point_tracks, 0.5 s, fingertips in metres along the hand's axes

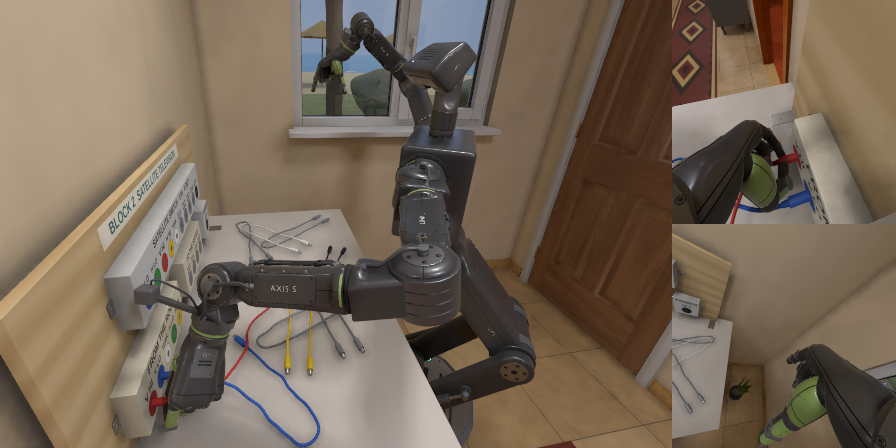R -26 -471 1189, -3 89 45, -94 -18 29, 72, tips 15 -12 123, 15 105 124, 6 44 75, -10 40 66, -21 39 60. L -270 286 546, -58 62 53, -21 -74 63, 0, tips 17 -39 105, 18 -60 108, 6 -45 62, -10 -43 56, -22 -42 51. Base. Camera 574, 3 -89 -45
0: (328.4, 50.5, 1.135)
1: (340.1, 89.7, 1.176)
2: (315.6, 88.0, 1.202)
3 thumb: (0.015, -0.012, 0.123)
4 index: (0.015, 0.105, 0.124)
5 middle: (0.006, 0.044, 0.075)
6 ring: (-0.010, 0.040, 0.066)
7 little: (-0.021, 0.039, 0.060)
10: (193.9, 371.3, 0.483)
11: (168.0, 393.5, 0.553)
12: (166.7, 406.8, 0.540)
13 thumb: (0.017, -0.039, 0.105)
14 index: (0.018, -0.060, 0.108)
15 middle: (0.006, -0.045, 0.062)
16 ring: (-0.010, -0.043, 0.056)
17 little: (-0.022, -0.042, 0.051)
base: (0.000, 0.000, 0.000)

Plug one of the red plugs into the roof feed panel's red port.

0: (329.3, 76.5, 1.181)
1: (331.7, 113.5, 1.208)
2: (320.5, 111.3, 1.244)
3 thumb: (0.015, 0.009, 0.118)
4 index: (0.016, 0.076, 0.108)
7 little: (-0.020, 0.039, 0.060)
10: (197.2, 366.3, 0.479)
11: (170.9, 386.7, 0.552)
12: (169.2, 405.1, 0.534)
13 thumb: (0.017, -0.030, 0.107)
14 index: (0.017, -0.067, 0.108)
15 middle: (0.006, -0.044, 0.064)
16 ring: (-0.010, -0.042, 0.057)
17 little: (-0.022, -0.041, 0.052)
base: (0.000, 0.000, -0.001)
